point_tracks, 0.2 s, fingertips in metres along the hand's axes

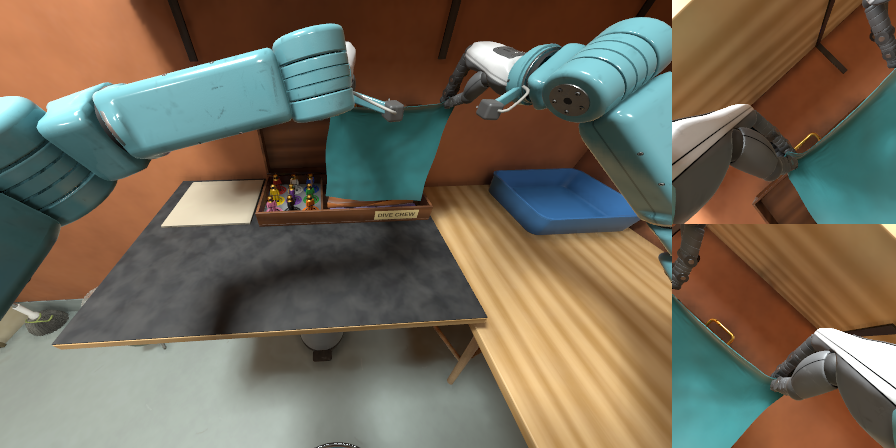R 217 -239 428, -14 8 99, -15 -99 6, 0, tips 15 42 124, 21 50 125, 4 51 126. L 12 -230 417, 5 7 100, -6 100 -7, 0, tips 15 -39 124, 20 -51 125, 5 -50 123. Base. Head -3 43. Camera 426, 0 -73 -68
0: (503.5, 43.3, 0.310)
1: (449.3, 103.1, 0.428)
2: (447.4, 93.2, 0.429)
3 thumb: (0.015, 0.042, 0.124)
4 index: (0.021, 0.050, 0.125)
5 middle: (0.004, 0.051, 0.126)
10: (339.3, 43.3, 0.298)
11: (341.2, 104.6, 0.417)
12: (341.8, 94.3, 0.418)
13 thumb: (0.015, -0.039, 0.124)
14 index: (0.020, -0.051, 0.125)
15 middle: (0.005, -0.050, 0.123)
base: (0.000, 0.000, 0.000)
head: (-0.051, 0.750)

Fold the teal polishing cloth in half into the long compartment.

0: (504.3, 42.8, 0.309)
1: (449.7, 102.9, 0.426)
2: (447.8, 92.9, 0.428)
3 thumb: (0.017, 0.059, 0.118)
4 index: (0.020, 0.038, 0.121)
5 middle: (0.005, 0.045, 0.123)
10: (339.4, 42.8, 0.297)
11: (341.3, 104.3, 0.415)
12: (341.9, 94.0, 0.417)
13 thumb: (0.017, -0.053, 0.118)
14 index: (0.020, -0.040, 0.121)
base: (0.044, 0.000, 0.000)
head: (-0.051, 0.747)
